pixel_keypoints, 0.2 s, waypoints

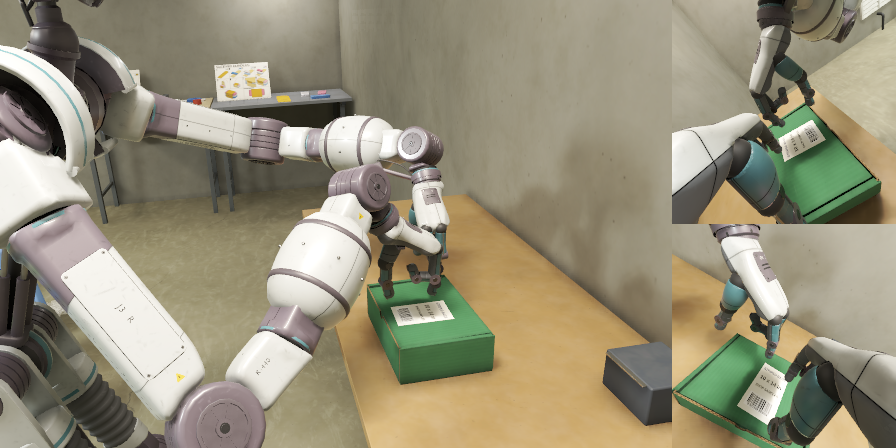R 145 126 1092, -3 90 43, 99 -5 16, 42, tips 22 17 153, 21 104 155, 9 55 92. L 199 81 1213, 6 92 40, -18 -38 91, 74, tips 21 9 153, 21 -116 156, 9 -54 93. Base. Camera 666, -5 -93 -36

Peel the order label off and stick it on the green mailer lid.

R573501412552591416582589416t500500500i500495500m500500499 L568431544562493543575519542t500500500i500493499m500500500 B500500500
